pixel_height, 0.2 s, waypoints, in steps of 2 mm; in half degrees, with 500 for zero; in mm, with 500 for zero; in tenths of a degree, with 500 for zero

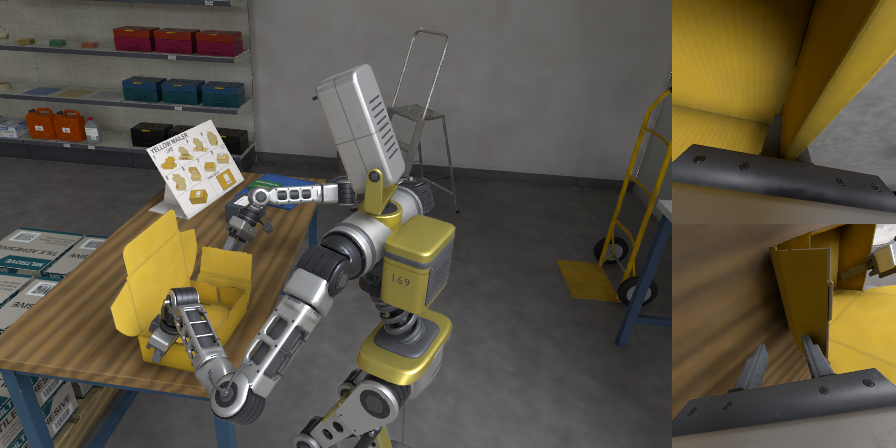R -306 817 1279, -42 73 -54, -20 -65 -73, 48. L -418 892 943, -42 90 12, -25 1 -97, 9. Base. Camera 1723, 1 48 88, 100 -3 0

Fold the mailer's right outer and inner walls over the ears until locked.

R219259459514505504511 L159356413500500500499 B500500500
